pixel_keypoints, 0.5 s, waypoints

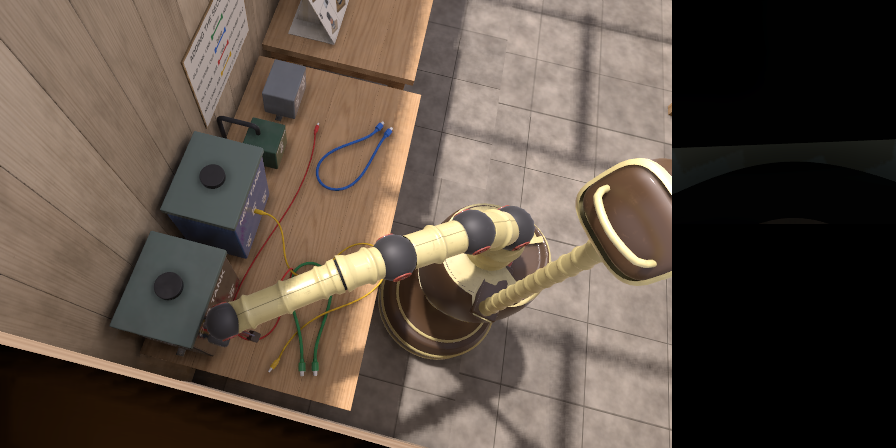R -319 302 1274, -25 30 92, 25 -90 36, 26. Base. Camera 1454, 5 -36 -93

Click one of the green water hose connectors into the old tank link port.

R413658466402680463405650466 B500500500
